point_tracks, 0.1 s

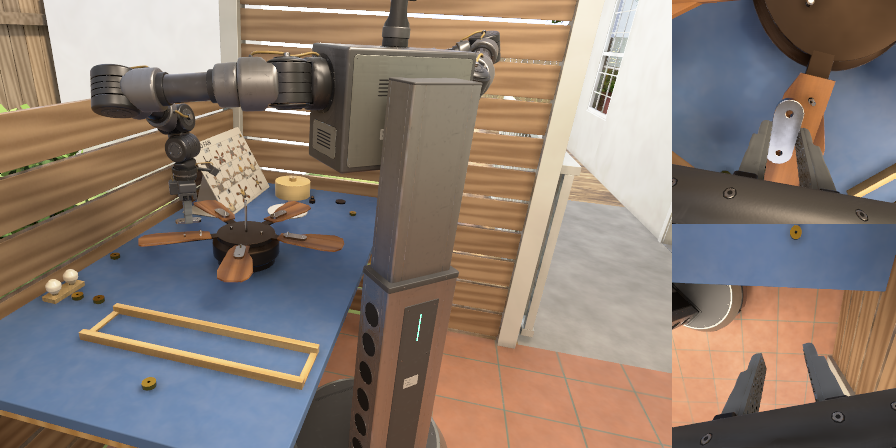R 251 -283 1662, -6 92 39, -3 -39 92, 40. L -434 -20 1336, -6 92 39, 38 38 -84, 26. Base. Camera 1436, 6 -92 -39
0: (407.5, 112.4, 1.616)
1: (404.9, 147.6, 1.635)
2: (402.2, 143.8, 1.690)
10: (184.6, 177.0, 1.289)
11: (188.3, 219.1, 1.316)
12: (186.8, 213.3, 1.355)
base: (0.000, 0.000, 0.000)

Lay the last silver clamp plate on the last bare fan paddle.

10: (185.0, 177.9, 1.286)
11: (188.6, 219.3, 1.318)
12: (187.3, 214.8, 1.347)
